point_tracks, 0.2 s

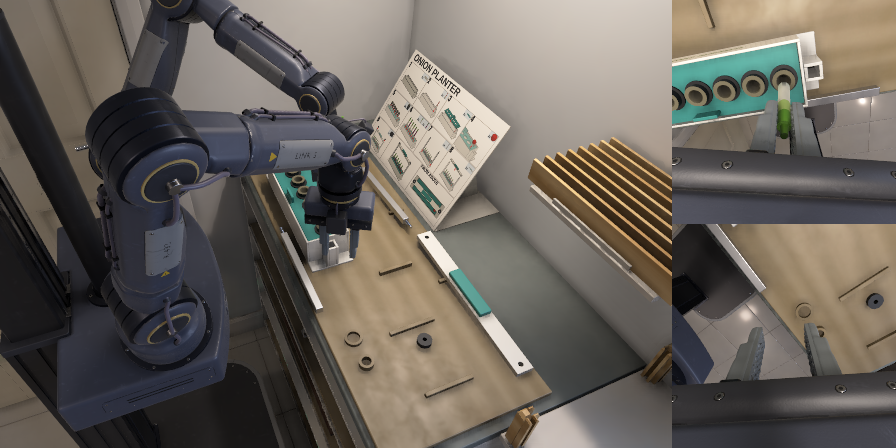R 6 44 886, -1 73 69, 99 11 -11, 38. L -28 -66 1041, 0 73 69, 11 68 -72, 12. Base. Camera 854, 0 -73 -69
0: (339.0, 195.9, 0.803)
1: (322.2, 245.7, 0.889)
2: (354.5, 249.3, 0.882)
10: (320.5, 143.3, 0.958)
11: (322.1, 196.2, 1.029)
12: (320.7, 186.5, 1.052)
base: (0.000, 0.000, 0.000)

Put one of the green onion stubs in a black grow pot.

0: (338.8, 195.8, 0.803)
1: (322.1, 245.7, 0.889)
2: (354.3, 249.3, 0.882)
10: (320.4, 145.3, 0.961)
11: (321.9, 197.5, 1.033)
12: (320.7, 188.6, 1.054)
